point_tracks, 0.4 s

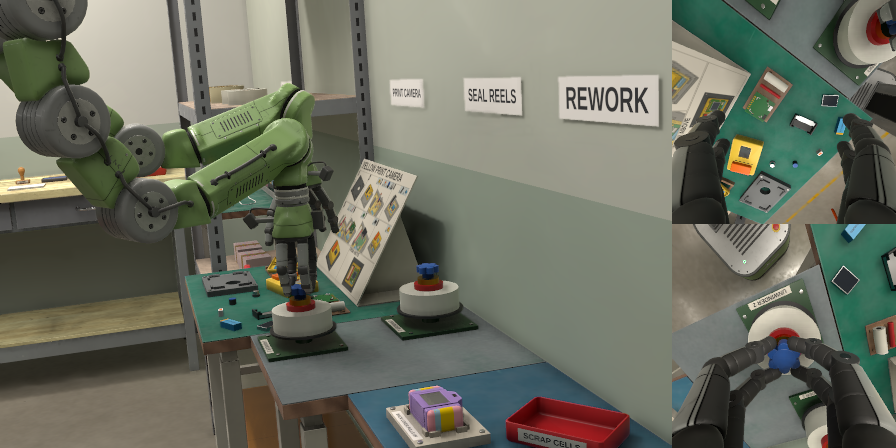R -65 111 1503, 7 98 18, 14 -19 97, 11, tips 19 -15 145, 18 11 144, -18 15 145, -18 -10 144. L -66 18 1693, 8 98 17, -69 18 -71, 126, tips 18 74 147, 18 -74 147, -18 -74 147, -18 74 147. Base. Camera 485, -8 -98 -18
0: (292.9, 219.2, 1.481)
1: (296.8, 287.5, 1.488)
2: (299.9, 283.1, 1.518)
3: (0.019, -0.015, 0.145)
4: (0.018, 0.011, 0.144)
5: (-0.018, 0.015, 0.145)
6: (-0.018, -0.010, 0.144)
10: (296.7, 172.8, 1.673)
11: (275.1, 239.1, 1.642)
12: (327.1, 225.5, 1.745)
13: (0.018, 0.074, 0.147)
14: (0.018, -0.074, 0.147)
15: (-0.018, -0.074, 0.147)
16: (-0.018, 0.074, 0.147)
base: (0.000, 0.000, 0.000)

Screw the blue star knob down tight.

0: (293.0, 219.2, 1.482)
1: (295.9, 286.8, 1.494)
2: (300.6, 283.9, 1.512)
3: (0.019, -0.006, 0.140)
4: (0.018, -0.001, 0.138)
5: (-0.018, -0.002, 0.138)
6: (-0.018, 0.001, 0.138)
10: (296.7, 172.8, 1.672)
11: (275.0, 239.1, 1.642)
12: (327.0, 225.5, 1.745)
